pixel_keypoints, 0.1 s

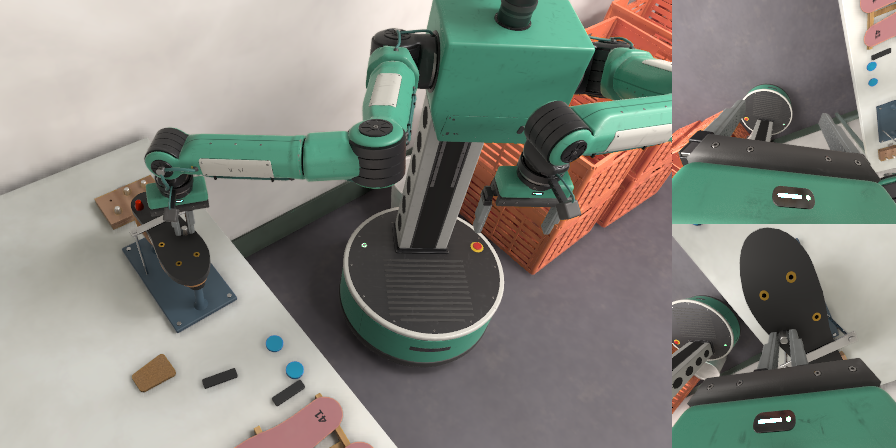R -314 7 1199, -7 64 76, -96 17 -24, 16. L 302 2 990, -7 64 77, -100 -2 -8, 110. Base. Camera 1125, 7 -64 -77

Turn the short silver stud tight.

R340444500354505496343502505 L698427500638499500711501500 B500500500
